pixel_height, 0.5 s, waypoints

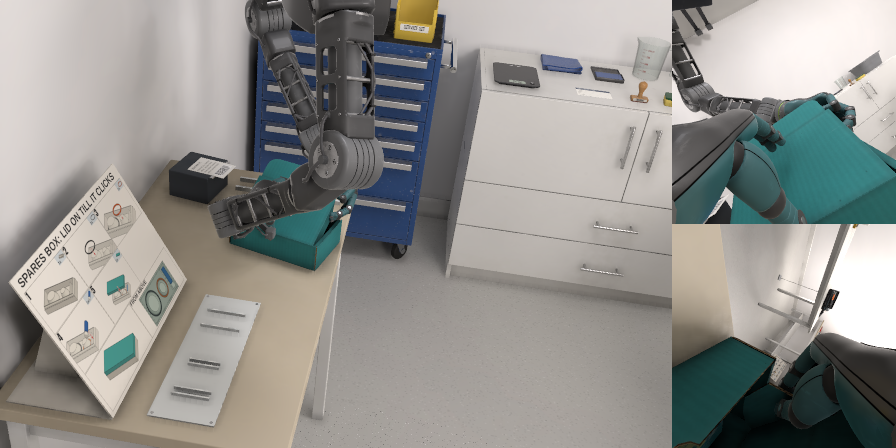R 66 924 1558, -31 34 -89, 95 17 -27, 0, tips 12 41 123, 20 53 125, 6 53 124, -10 43 55. L -48 910 1526, 25 79 56, -31 61 -73, 96, tips 15 10 124, 24 -104 125, 7 -104 125, -10 -40 66. Base. Camera 1017, 4 52 85, 100 -9 0

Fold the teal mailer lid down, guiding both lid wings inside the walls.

R329214091502500500500t504523489i501485493m499489493r500500501 L279215099500500500499t500500500i500500500m500500500r500500500 B500500500
